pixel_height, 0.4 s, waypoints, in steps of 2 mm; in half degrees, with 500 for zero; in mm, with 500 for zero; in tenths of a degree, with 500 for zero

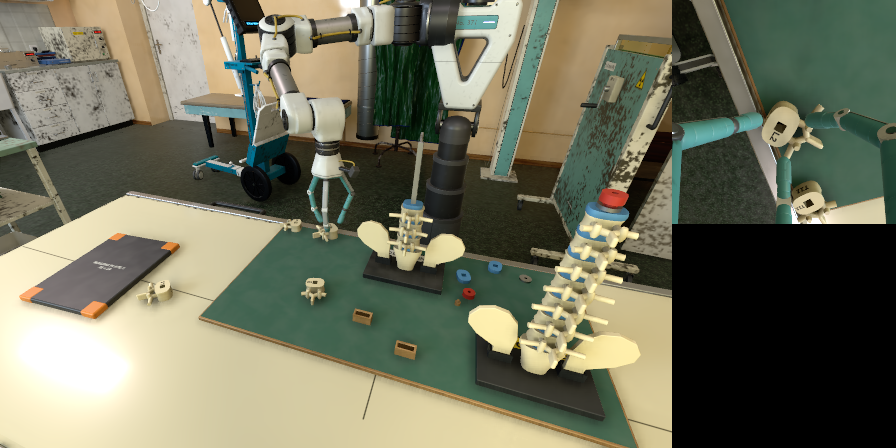R -22 471 788, 0 100 0, -93 0 -38, 49, tips 0 -31 199, 26 15 199, -27 15 199. Base. Camera 1253, 0 52 86, 100 1 0

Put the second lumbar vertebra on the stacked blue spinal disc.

R329227381500501500501t500500500i499499500m500499500 B500500500
